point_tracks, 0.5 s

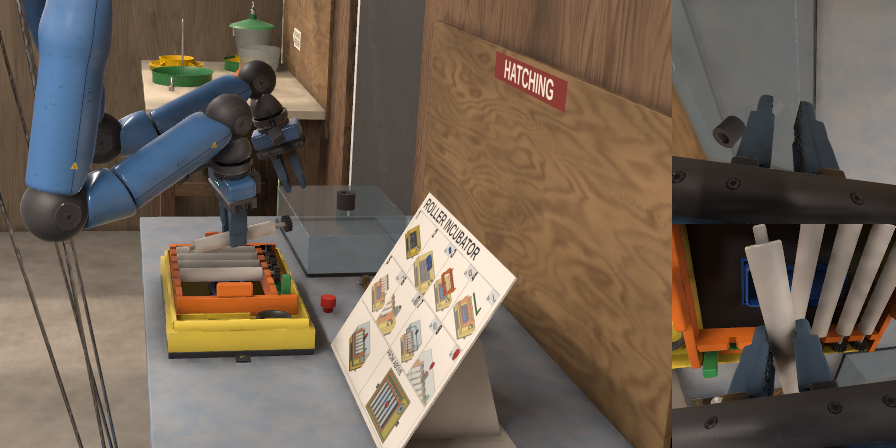R -173 18 1912, -1 84 54, -45 -48 75, 23. L -82 -82 2236, 31 87 38, -95 27 16, 22. Base. Camera 710, 5 -96 -28
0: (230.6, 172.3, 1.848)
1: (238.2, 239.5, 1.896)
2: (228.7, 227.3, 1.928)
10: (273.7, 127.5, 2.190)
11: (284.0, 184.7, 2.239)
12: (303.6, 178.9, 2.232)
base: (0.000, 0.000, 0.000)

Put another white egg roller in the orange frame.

0: (224.5, 201.3, 1.864)
1: (222.7, 268.1, 1.908)
2: (221.0, 256.7, 1.939)
10: (273.7, 127.5, 2.191)
11: (284.0, 184.7, 2.239)
12: (303.7, 178.9, 2.232)
